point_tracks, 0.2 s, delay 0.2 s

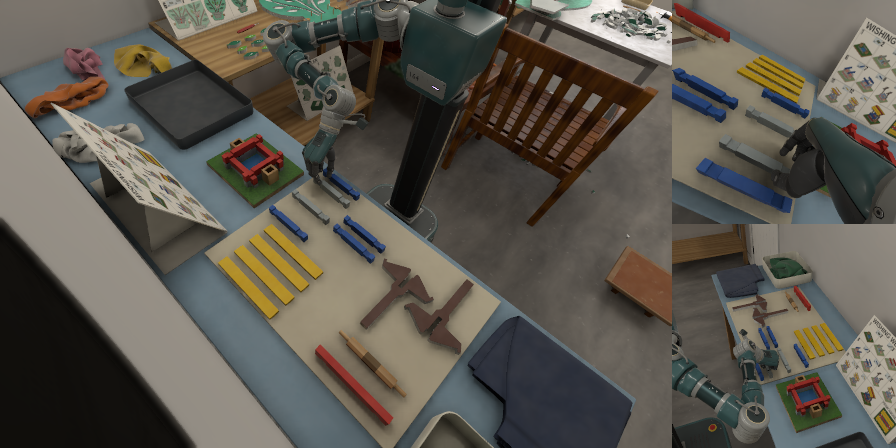R -36 -139 1044, 10 69 72, -71 56 -44, 12, tips 15 27 124, 15 66 125, 6 44 74, -10 40 66, -21 39 59. Base. Camera 835, 6 -57 -82
0: (317.7, 142.3, 0.957)
1: (326.9, 173.8, 1.051)
2: (319.1, 179.3, 1.037)
3: (0.015, 0.027, 0.124)
4: (0.015, 0.066, 0.125)
5: (0.006, 0.044, 0.074)
6: (-0.010, 0.040, 0.066)
7: (-0.021, 0.039, 0.059)
base: (0.000, 0.000, 0.000)

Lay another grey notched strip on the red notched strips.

0: (317.9, 144.2, 0.962)
1: (327.0, 175.5, 1.055)
2: (319.3, 180.9, 1.041)
3: (0.015, 0.028, 0.124)
4: (0.015, 0.065, 0.125)
5: (0.006, 0.043, 0.073)
6: (-0.010, 0.040, 0.065)
